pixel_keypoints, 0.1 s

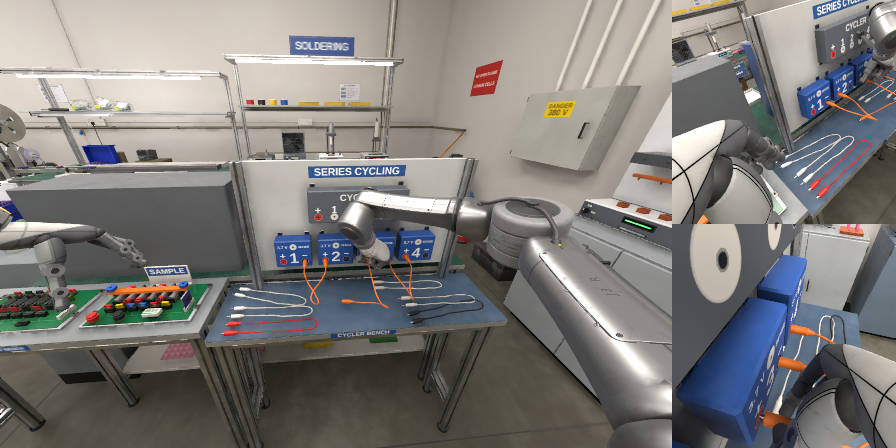R 105 131 750, -25 60 76, 97 22 14, 0, tips 18 39 122, 19 61 123, 7 48 68, -12 46 60. L -434 105 422, 33 89 33, -26 42 -87, 104, tips 9 10 133, 25 -112 135, 6 -113 135, -11 -113 131. Base. Camera 1340, 0 -90 -44

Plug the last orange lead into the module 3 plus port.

R544527508527555507533556507t504530485i506474482m500500500r500500500 L225497502 B500500500
